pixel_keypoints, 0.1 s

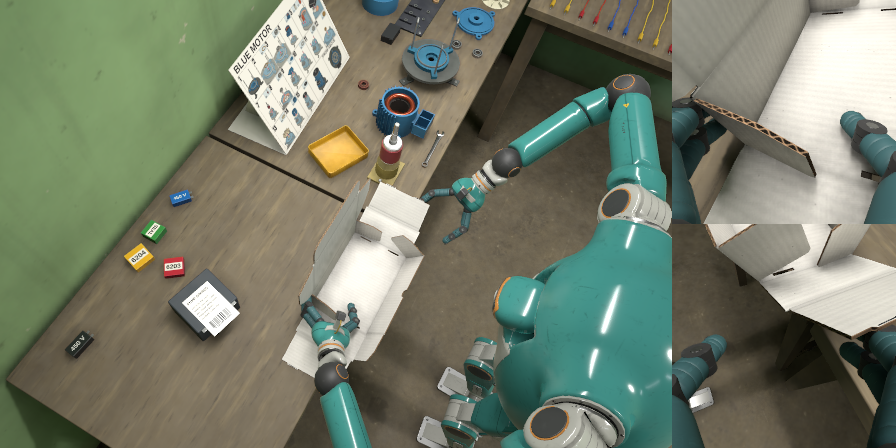R 257 -5 1405, -69 62 38, -59 -78 19, 93, tips 0 -56 146, 12 54 147, -12 54 146. L -14 192 1315, -2 -57 82, 93 29 22, 92, tips 0 55 145, 12 -54 146, -12 -55 147. Base. Camera 2086, 5 -46 -89

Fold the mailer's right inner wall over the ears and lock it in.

R625451493608525486576475491t500500500i500500500m500500500 L495674515514630517471612512t500508500i500503500 B500500500
